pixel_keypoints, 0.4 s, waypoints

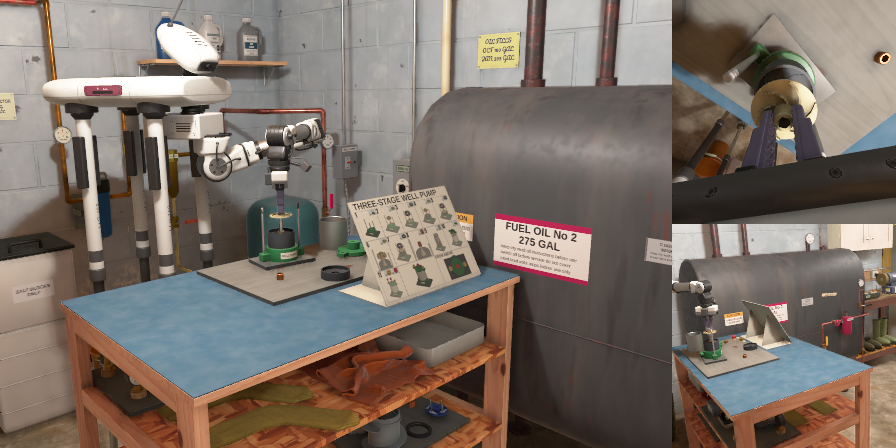R -171 -47 1899, 1 98 22, 8 22 -97, 18. Base. Camera 542, -1 -98 -21

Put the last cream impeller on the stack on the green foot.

R443426502444482499444485504
